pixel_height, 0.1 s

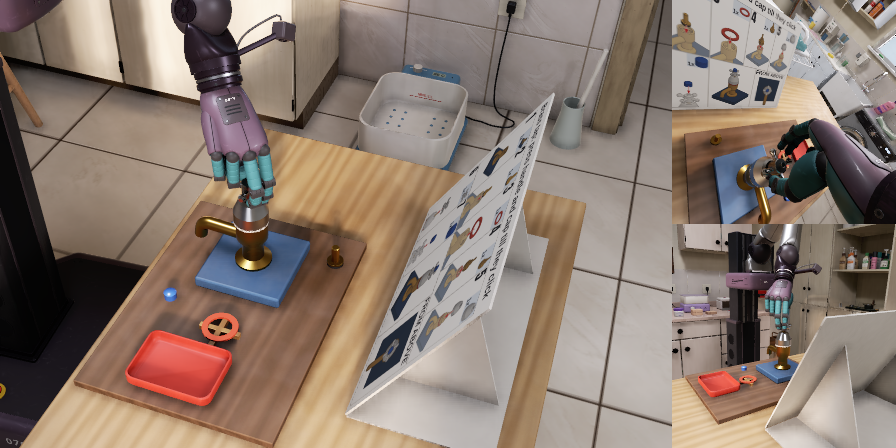R -99 769 907, 0 100 0, 41 0 -91, 40, tips 15 19 125, 24 74 125, 6 74 126, -10 40 66, -21 39 60. Camera 946, 1 68 73, 100 -2 0

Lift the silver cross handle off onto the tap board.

R249185175500500500501t500500500i500500500m500500500r500500500l500500500
